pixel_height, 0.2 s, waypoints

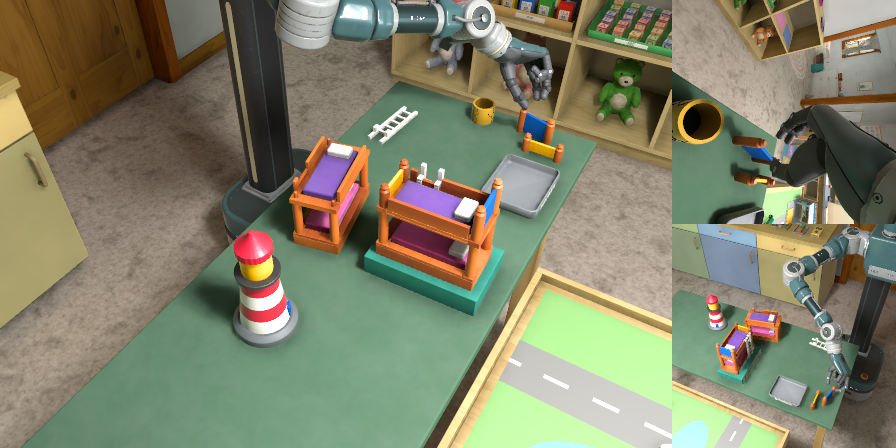R 373 744 1102, 36 82 -44, 77 0 64, 32, tips 15 23 124, 24 70 125, 6 70 125, -10 41 66, -21 39 60. Base. Camera 832, -2 70 71, 100 3 0

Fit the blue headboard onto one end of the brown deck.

R531099084500500500498t500502500i500497500m500498500r500500500l500500500 B500500500
